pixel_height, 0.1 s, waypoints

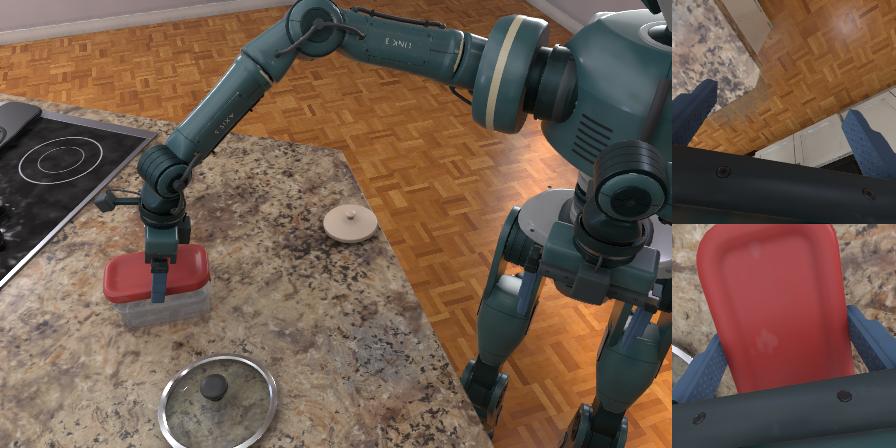R -309 729 701, -24 97 -5, -22 -1 97, 97. L 276 570 463, 0 100 0, 89 0 -46, 110. Camera 821, -1 67 75, 100 2 0

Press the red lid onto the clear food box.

R157274087500500500488 L574319251
